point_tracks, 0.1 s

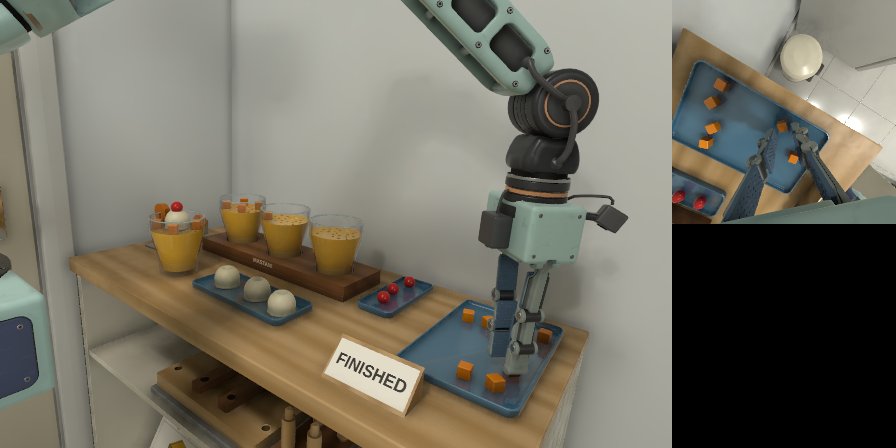R 206 148 511, -5 97 25, 13 25 -96, 26. Base. Camera 298, 6 -97 -25
0: (524.1, 251.3, 0.481)
1: (498.1, 337.1, 0.533)
2: (518.2, 357.6, 0.489)
base: (0.000, 0.000, 0.000)

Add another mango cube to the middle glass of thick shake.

0: (523.1, 255.0, 0.482)
1: (497.4, 340.3, 0.534)
2: (517.4, 361.0, 0.490)
